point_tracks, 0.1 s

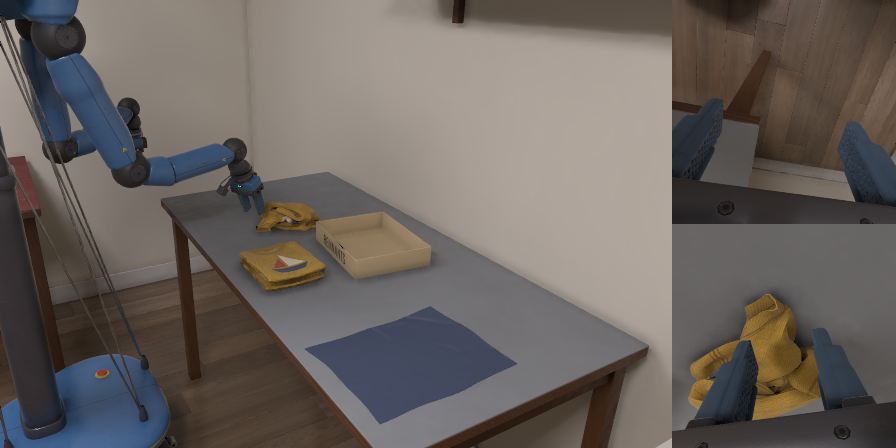R -264 -50 1874, 18 76 63, -86 -20 47, 46. L -729 -199 2127, -1 92 38, -52 -33 79, 94. Base. Camera 1553, 1 -92 -38
0: (242.8, 177.3, 1.798)
1: (261.2, 209.2, 1.858)
2: (245.0, 205.5, 1.889)
10: (131.3, 136.2, 2.082)
11: (131.6, 164.5, 2.172)
12: (139.3, 172.5, 2.083)
base: (0.000, 0.000, 0.000)

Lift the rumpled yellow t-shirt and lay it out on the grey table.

0: (243.3, 178.1, 1.801)
1: (261.7, 209.9, 1.861)
2: (245.5, 206.2, 1.892)
10: (131.3, 136.2, 2.081)
11: (131.6, 164.4, 2.172)
12: (139.3, 172.5, 2.082)
